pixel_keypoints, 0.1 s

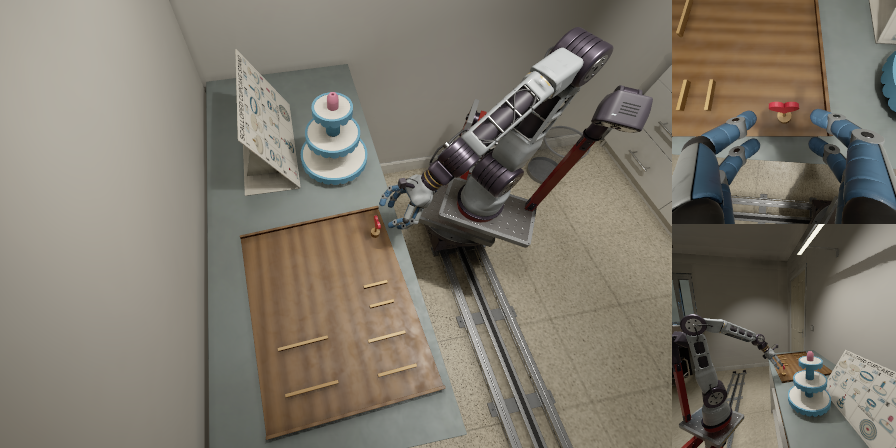R 166 -30 1043, -56 54 63, -26 -83 48, 59, tips 18 -38 147, 18 37 147, -18 37 147, -18 -38 147. Base. Camera 1001, -1 -50 -87

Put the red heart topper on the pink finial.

R580450506556505504547468508t500500500i500500500m500500500r500499500 B500500500
